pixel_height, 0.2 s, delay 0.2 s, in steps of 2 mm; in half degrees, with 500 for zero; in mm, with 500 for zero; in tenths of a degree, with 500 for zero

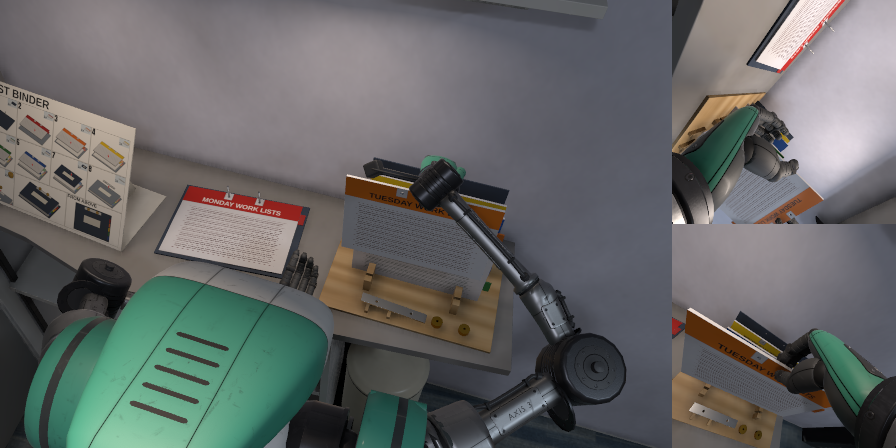R 207 847 759, 4 99 15, 29 -15 94, 0, tips 15 40 124, 24 53 126, 5 54 125, -10 43 56, -22 42 51. L -32 1026 741, 30 -68 67, -12 -72 -69, 42, tips 15 -18 125, 21 -75 126, 4 -75 125, -12 -76 121, -27 -78 109. Base. Camera 2050, 4 77 63, 100 -5 0

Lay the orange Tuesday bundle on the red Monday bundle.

R384173636485502498501t503536480i494481490m500484490r500500500l500500500 L340261528559500486499t500500500l500500500
